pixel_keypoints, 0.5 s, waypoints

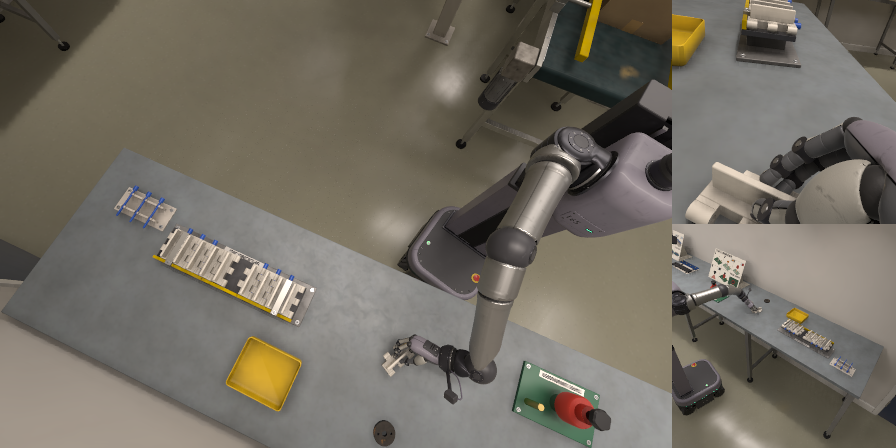R 175 363 821, -53 57 63, -61 -77 19, 8, tips 12 30 105, 20 50 106, 5 50 105, -8 34 55. Base. Camera 912, 5 -28 -96

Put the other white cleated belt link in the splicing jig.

R595676502565702502561693501t501512497i500493499m500495499r500500499 B500500500
